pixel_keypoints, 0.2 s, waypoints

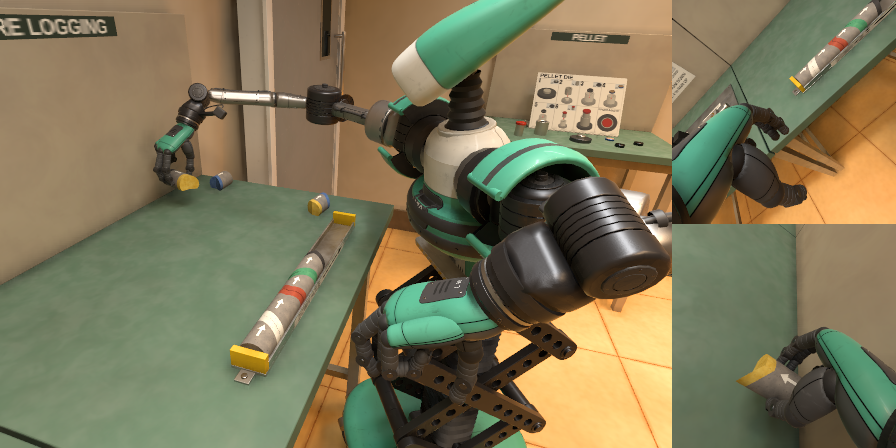R -416 -124 1079, -3 89 45, -58 35 -73, 41, tips 15 19 124, 23 75 126, 6 75 125, -10 41 58, -22 41 53. L 81 151 408, -4 89 46, 89 23 -38, 68, tips 15 -5 125, 24 -88 126, 6 -89 125, -10 -40 66, -22 -39 59. Base. Camera 478, 4 -89 -45

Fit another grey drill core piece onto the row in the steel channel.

R345358478358423476344431483t502528492i499485497m500487496r500501499l500501498 L596575500625749498536698502t500500500i500500500m500500500r500500500l500500500 B500500500
